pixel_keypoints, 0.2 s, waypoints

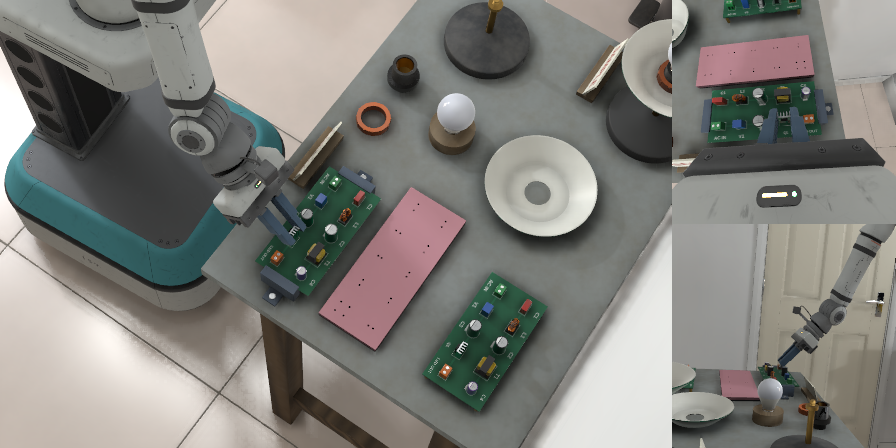R -65 9 1632, 53 65 54, -57 75 -34, 17. Camera 2357, 2 -41 -91

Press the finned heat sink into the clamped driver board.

R408427504458502502450517505
